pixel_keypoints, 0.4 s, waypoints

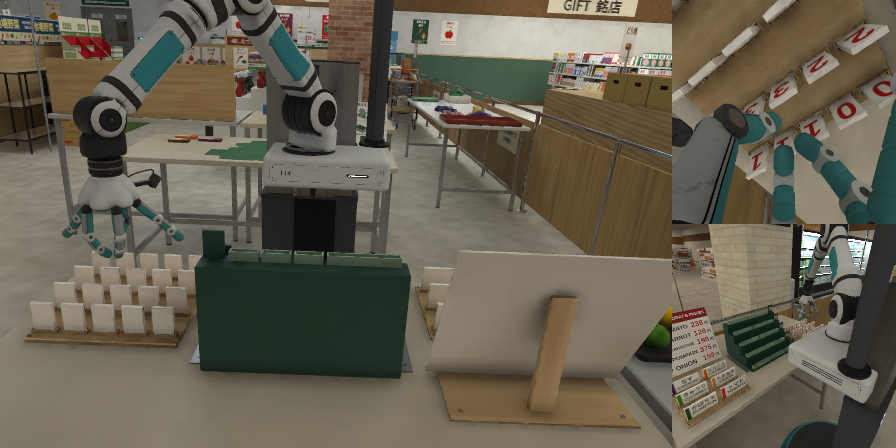R -430 47 963, -4 94 34, -1 34 -94, 18, tips 0 -17 147, 113 -37 129, 10 14 146, -10 14 146, -111 -36 131. Base. Camera 531, 4 -94 -34

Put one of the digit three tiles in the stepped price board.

R279519536i500500500m500500500r500500500l498499498 B500500500
